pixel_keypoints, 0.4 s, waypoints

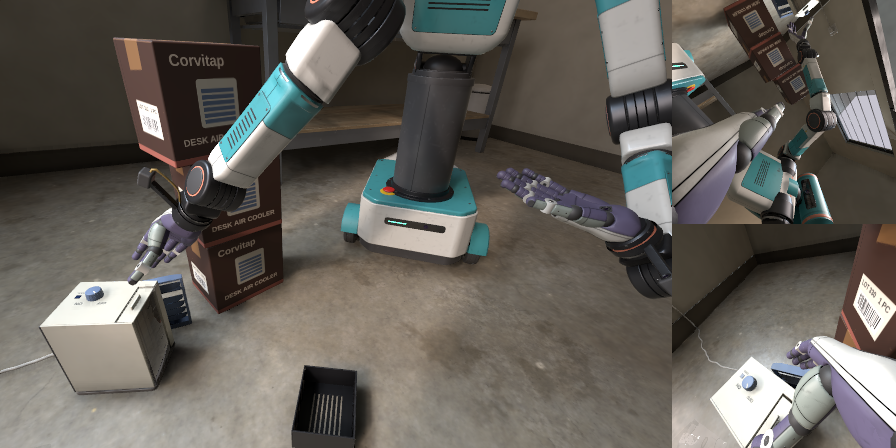R -353 77 566, -53 84 -13, -47 -16 87, 93, tips 15 -15 119, 21 109 116, 4 110 120, -12 110 117, -28 106 95. L 338 -88 440, -30 -85 -43, 79 2 -61, 27, tips 56 -104 74, 27 -141 92, 5 -150 97, -17 -142 92, -40 -121 80. Camera 575, 5 -87 -49

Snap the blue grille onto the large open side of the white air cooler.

R341479504297576511303549503t500511502i500492504m500491502r500491502l500494504 L740512500766401497720406503t500500500i500500500m500501501r500500500l500501500
